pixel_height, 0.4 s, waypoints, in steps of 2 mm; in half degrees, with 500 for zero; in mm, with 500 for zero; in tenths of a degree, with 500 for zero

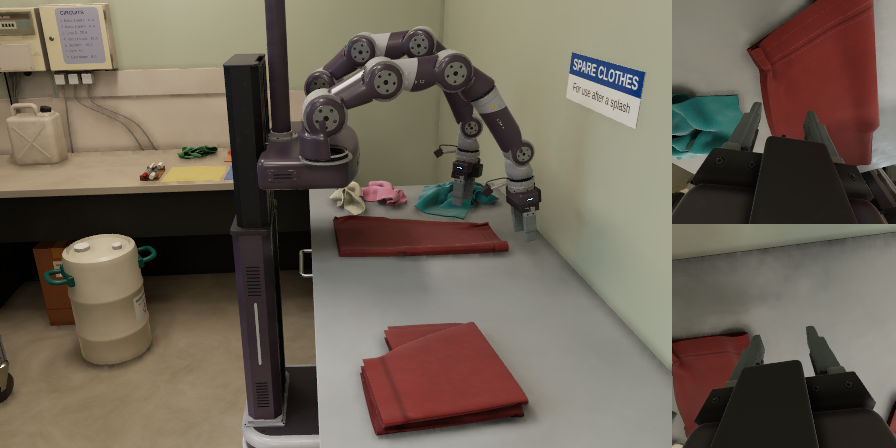R 487 632 1451, 17 99 -1, 13 -3 -99, 62. L 370 626 1692, -5 100 -1, -58 -4 -82, 62. Base. Camera 1534, -1 38 92, 100 2 0

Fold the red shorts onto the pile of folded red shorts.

R516230445499448509501 L468202446497531503500 B500500500
